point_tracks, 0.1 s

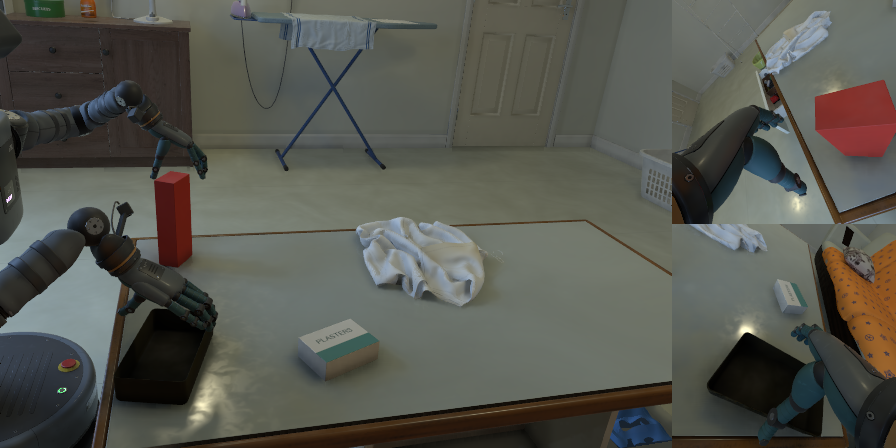R -298 169 1026, -6 85 52, 100 7 0, 96, tips 15 -33 110, 21 126 111, 4 127 112, -13 127 108, -29 120 90. L -394 -124 1441, -7 91 40, -97 4 -25, 96, tips 15 12 123, 21 -106 124, 4 -106 125, -13 -107 122, -28 -104 102. Camera 671, 7 -91 -40
0: (161.2, 263.4, 0.963)
1: (135.2, 315.7, 1.026)
2: (200.1, 320.5, 1.026)
3: (0.015, -0.033, 0.110)
4: (0.021, 0.126, 0.111)
5: (0.004, 0.127, 0.112)
6: (-0.013, 0.127, 0.108)
7: (-0.029, 0.120, 0.090)
10: (175.4, 126.3, 1.393)
11: (153.2, 173.7, 1.427)
12: (201.2, 173.0, 1.455)
13: (0.015, 0.012, 0.123)
14: (0.021, -0.106, 0.124)
15: (0.004, -0.106, 0.125)
16: (-0.013, -0.107, 0.122)
17: (-0.028, -0.104, 0.102)

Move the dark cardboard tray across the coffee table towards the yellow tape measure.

0: (161.0, 269.6, 0.965)
1: (135.1, 321.5, 1.028)
2: (199.9, 326.2, 1.028)
3: (0.015, -0.032, 0.110)
4: (0.021, 0.125, 0.111)
5: (0.004, 0.126, 0.112)
6: (-0.013, 0.126, 0.110)
7: (-0.029, 0.121, 0.089)
10: (175.4, 126.3, 1.393)
11: (153.1, 173.7, 1.427)
12: (201.1, 173.0, 1.455)
